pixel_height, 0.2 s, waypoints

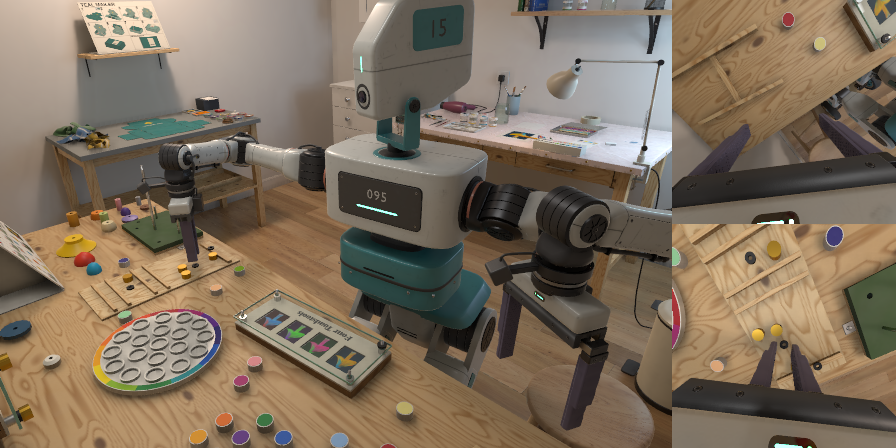R -386 572 1053, 0 100 0, -15 0 99, 26. L 270 491 500, 0 100 1, -31 -1 95, 128. Base. Camera 617, -1 43 90, 100 3 0

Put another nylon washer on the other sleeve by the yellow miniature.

R193258029 L534380126500502500500 B500500500
